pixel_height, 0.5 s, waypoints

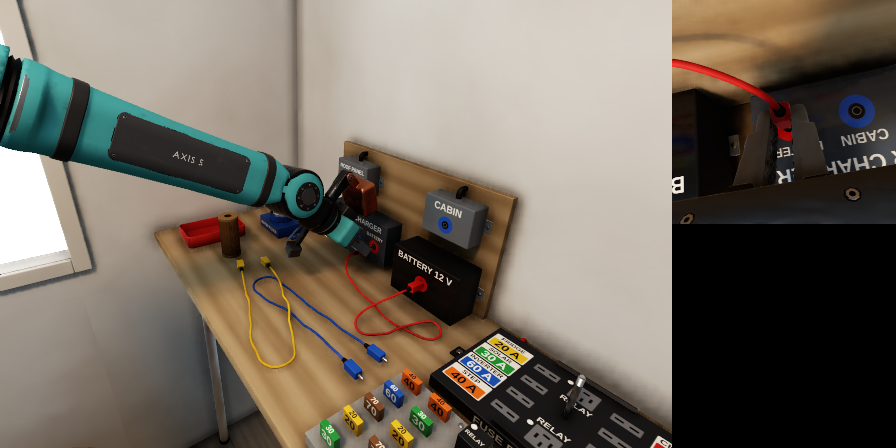R 66 378 688, 59 69 42, -58 0 81, 13. Camera 436, 1 43 90, 100 -3 0

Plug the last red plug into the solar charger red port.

R365245058500500500488
